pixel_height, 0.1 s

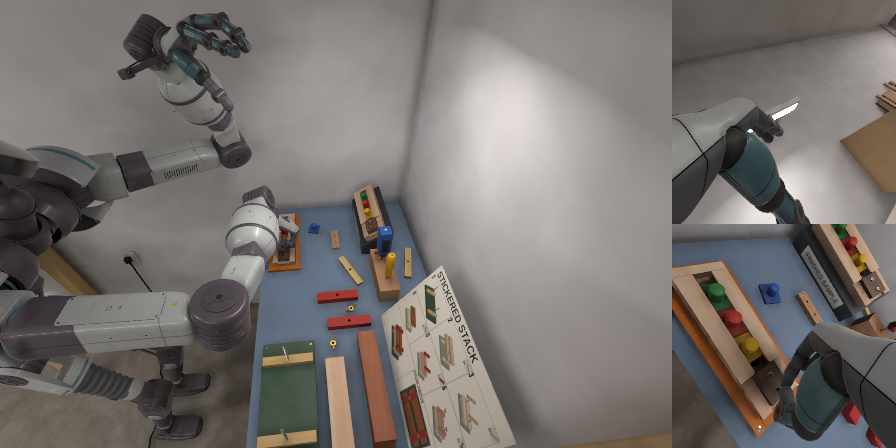R -221 890 768, -22 93 -30, 85 33 41, 0, tips 24 45 134, 28 67 136, 9 54 85. L -205 207 610, 75 54 -38, -42 83 36, 119, tips 21 14 152, 30 -130 154, 6 -130 154. Base. Camera 962, -1 70 71, 100 1 0

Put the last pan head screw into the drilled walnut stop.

R281248074495493498500t500503498i500498499m500500500 L229077756 B500500500
